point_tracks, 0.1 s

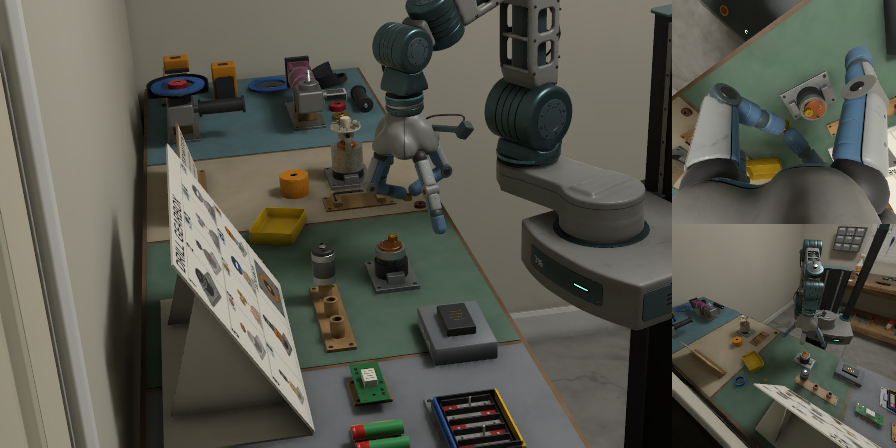R 117 -32 1816, 6 91 41, -91 22 -35, 5, tips 0 -11 127, 102 0 154, 0 12 127, -106 0 152. Base. Camera 838, -6 -91 -41
0: (404.7, 133.4, 1.766)
1: (414.0, 201.4, 1.820)
2: (400.6, 204.7, 1.812)
3: (0.000, -0.011, 0.127)
4: (0.102, 0.000, 0.154)
5: (0.000, 0.012, 0.127)
6: (-0.106, 0.000, 0.152)
base: (0.000, 0.000, 0.000)

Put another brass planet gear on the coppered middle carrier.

0: (399.1, 134.6, 1.745)
1: (406.9, 203.4, 1.800)
2: (396.9, 206.7, 1.790)
3: (0.000, -0.009, 0.126)
5: (0.000, 0.009, 0.125)
6: (-0.105, 0.000, 0.152)
